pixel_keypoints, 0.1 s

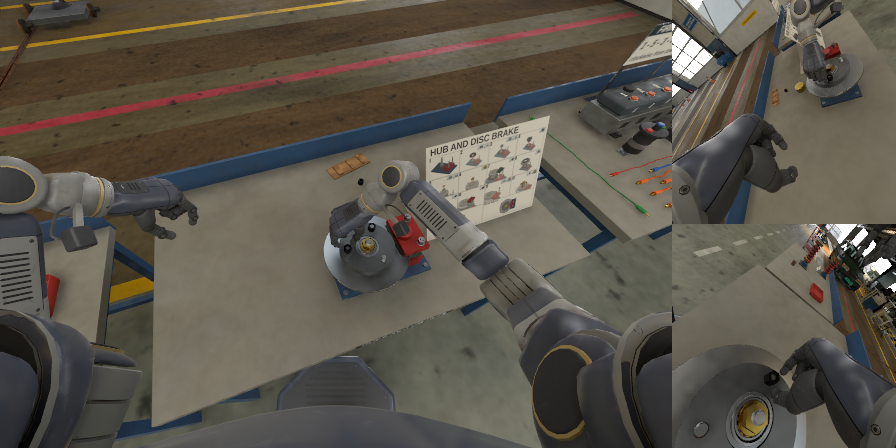R 26 49 705, 0 54 84, -97 22 -13, 11, tips 15 28 124, 15 66 125, 6 43 74, -10 40 66, -21 39 59. L -306 6 525, 0 54 84, -71 59 -38, 16, tips 15 -25 124, 15 -69 125, 6 -43 74, -10 -40 66, -22 -39 59. Base. Head 0 57. Camera 757, 0 -54 -84

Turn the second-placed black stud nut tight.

R508490500511525499503528501t500500500i500499500m500500500r500500500l500500500 L308443503339509505353496501t500500500i500500500m500500500r500500499l500500500 B500500500
